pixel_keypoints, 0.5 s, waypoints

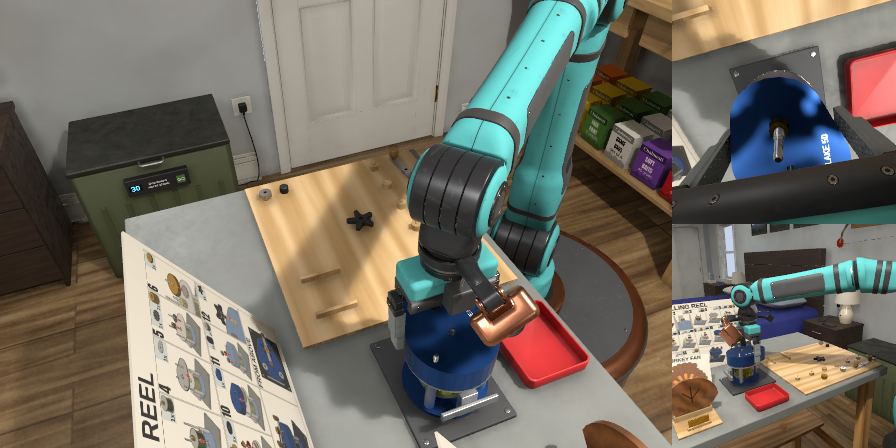R 135 132 678, 5 74 67, 94 -26 21, 108. Camera 1510, -4 -75 -66

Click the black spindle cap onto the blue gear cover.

R606538500553657500643612501
